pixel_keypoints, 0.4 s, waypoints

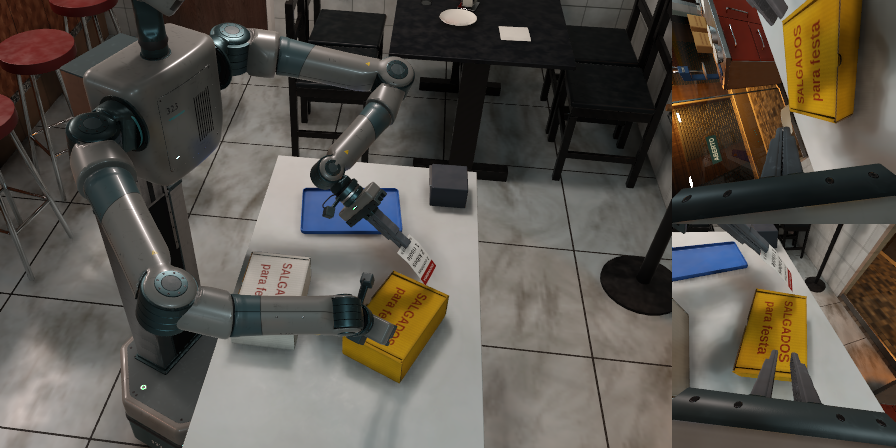R 110 242 1559, 37 25 90, 82 36 -44, 23. L 168 47 1688, 73 67 12, -51 43 75, 0. Base. Camera 1371, 0 -74 -67

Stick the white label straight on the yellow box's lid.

R530646500539650500555662500 L522533452556587447558585450
